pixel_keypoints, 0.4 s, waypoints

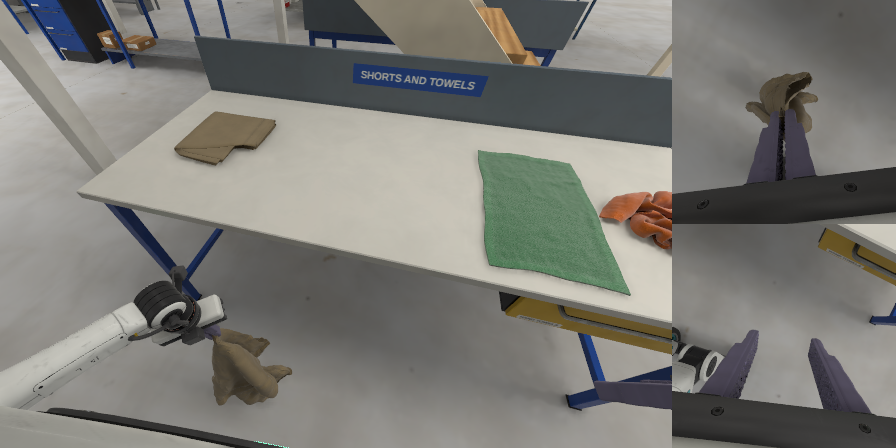R 423 238 390, -2 47 88, 100 -1 2, 60. L -305 270 679, -4 52 85, 90 -34 25, 4. Base. Head 9 49. Camera 1366, 0 -66 -75

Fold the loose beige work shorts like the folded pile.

R879752516759740513810734520 L355629476380644481374646486 B500500500
